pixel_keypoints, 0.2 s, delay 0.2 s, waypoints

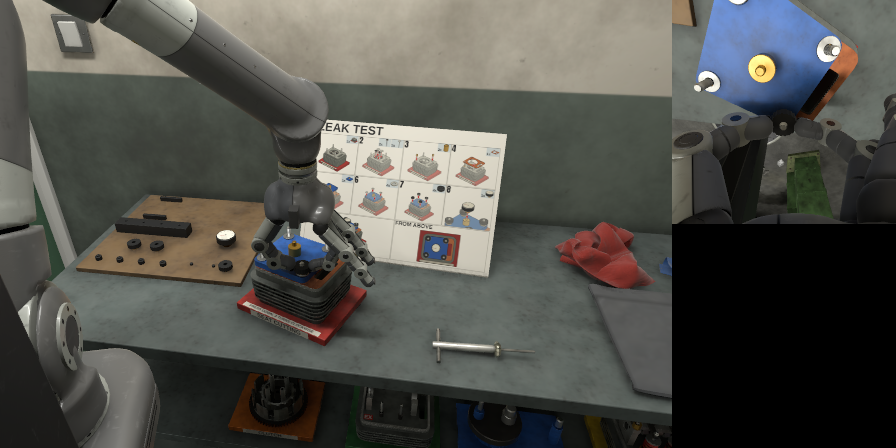R -58 77 834, 0 86 52, 100 4 -6, 22, tips 0 -24 157, 30 114 165, 0 21 159, -30 115 165. Base. Camera 622, 0 -86 -52

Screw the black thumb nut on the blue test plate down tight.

R462475499459561507472569493t500522488i500483510m500465477r500484510 B500500500
